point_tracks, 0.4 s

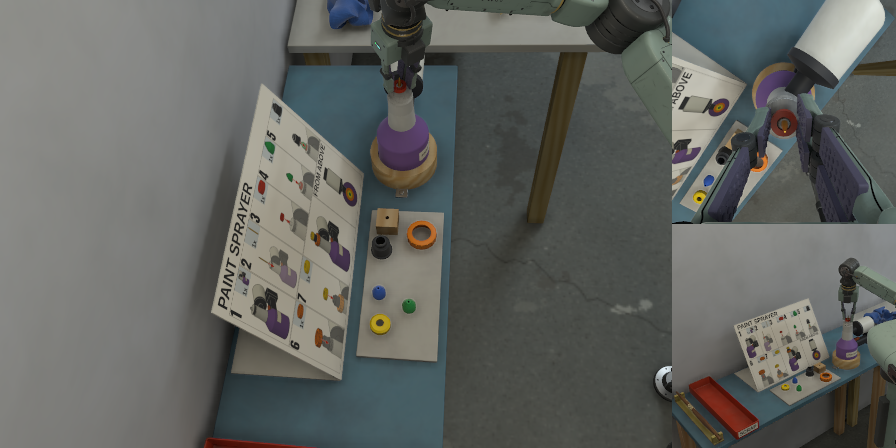R 108 -253 1192, 4 38 92, 87 -47 15, 23. Base. Camera 1143, -12 -51 -85
0: (400.0, 33.5, 1.081)
1: (386.2, 82.7, 1.189)
2: (407.4, 71.8, 1.195)
base: (0.000, 0.000, 0.000)

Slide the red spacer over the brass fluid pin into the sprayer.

0: (400.3, 36.5, 1.086)
1: (392.1, 82.4, 1.196)
2: (401.9, 77.3, 1.199)
